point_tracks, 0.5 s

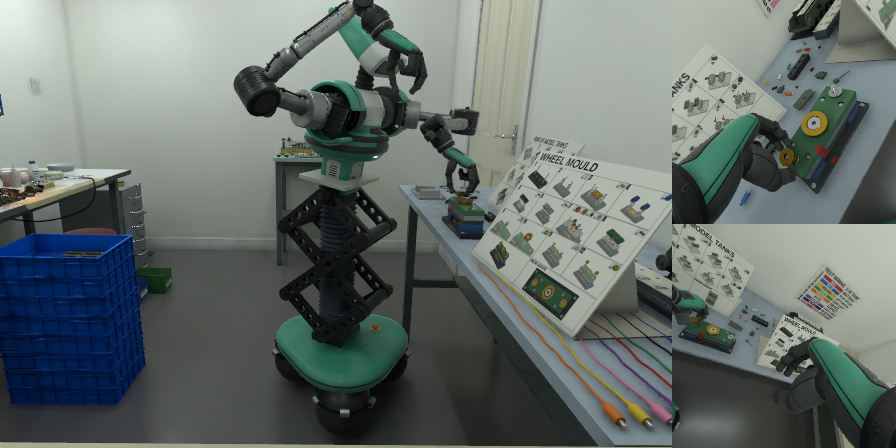R 168 -332 1088, -1 97 26, 97 7 -23, 24, tips 15 27 125, 23 66 126, 6 67 125, -10 40 66, -21 39 59. L 390 -106 1398, -2 97 26, -90 -13 42, 30, tips 15 -25 124, 24 -69 125, 6 -69 125, -10 -40 66, -22 -39 60. Base. Camera 1164, 2 -97 -26
0: (405.9, 34.9, 1.057)
1: (394.5, 87.6, 1.093)
2: (412.6, 87.5, 1.083)
3: (0.015, 0.027, 0.125)
4: (0.023, 0.066, 0.126)
5: (0.006, 0.067, 0.125)
6: (-0.010, 0.040, 0.066)
7: (-0.021, 0.039, 0.059)
10: (462.3, 150.9, 1.367)
11: (450.9, 188.6, 1.408)
12: (467.0, 190.1, 1.387)
13: (0.015, -0.025, 0.124)
14: (0.024, -0.069, 0.125)
15: (0.006, -0.069, 0.125)
16: (-0.010, -0.040, 0.066)
17: (-0.022, -0.039, 0.060)
base: (0.000, 0.000, 0.000)

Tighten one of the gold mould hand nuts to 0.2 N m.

0: (405.9, 34.9, 1.057)
1: (394.5, 87.6, 1.093)
2: (412.6, 87.6, 1.083)
5: (0.006, 0.066, 0.125)
10: (462.6, 151.0, 1.367)
11: (455.5, 188.9, 1.406)
12: (463.0, 190.0, 1.390)
13: (0.017, -0.048, 0.118)
14: (0.022, -0.055, 0.122)
15: (0.006, -0.058, 0.122)
16: (-0.010, -0.040, 0.063)
17: (-0.021, -0.040, 0.058)
